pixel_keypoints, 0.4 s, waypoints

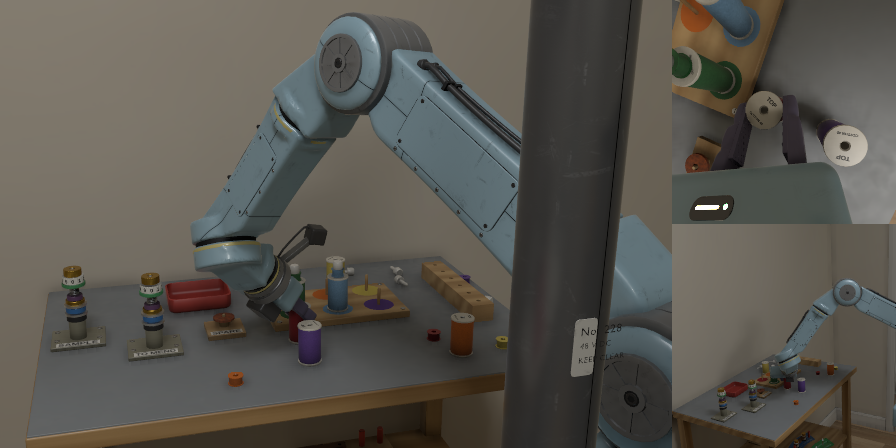R -44 129 1154, 50 54 68, 71 19 -67, 31. Base. Camera 1297, 0 -96 -28

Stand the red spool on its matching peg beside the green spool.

R417454514452518511475528514
